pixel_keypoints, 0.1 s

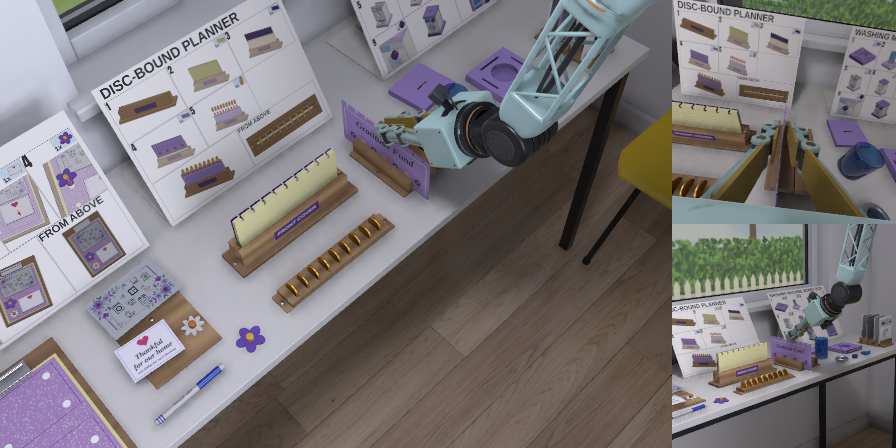R 102 -180 1431, -51 -12 85, 74 -57 36, 16. Camera 1186, -6 -59 -80

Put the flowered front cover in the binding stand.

R592357500549360502557351498
